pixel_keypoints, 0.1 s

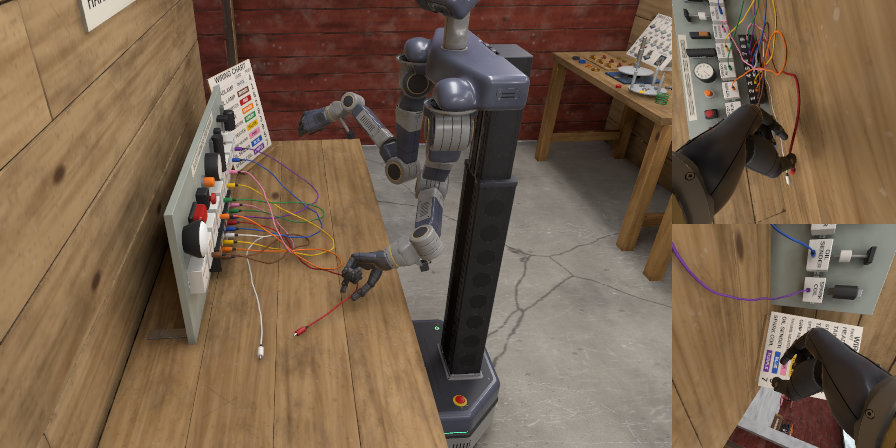R -111 -339 2019, -36 20 91, -88 25 -41, 13, tips 15 27 125, 15 66 125, 6 44 74, -10 41 66, -21 40 59. L 36 175 1387, -58 81 -9, 66 39 -65, 14, tips 15 -27 124, 15 -67 125, 6 -44 74, -10 -40 66, -21 -39 59. Base. Camera 1733, 0 -85 -52

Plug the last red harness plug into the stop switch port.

R480347500473363499467365501t500500499i500499500m500500500r500500500l500500499 L533532483512595481504586481t500500499i500500500m500500500r500500500l499500500 B500500500
